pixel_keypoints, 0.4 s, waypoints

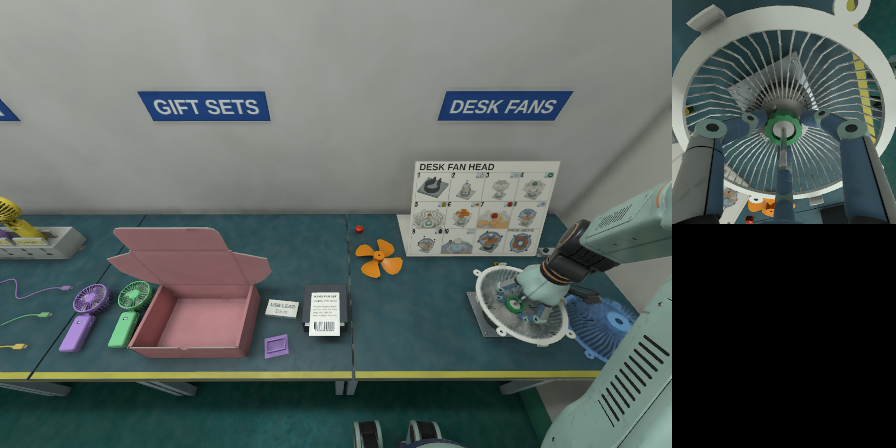R 466 206 637, 0 67 74, -83 41 -37, 44, tips 0 -30 147, 26 15 147, -26 15 147. Base. Camera 708, 0 -67 -74

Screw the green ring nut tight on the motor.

R707583500683611494673624506t500519493i478487489m523486489
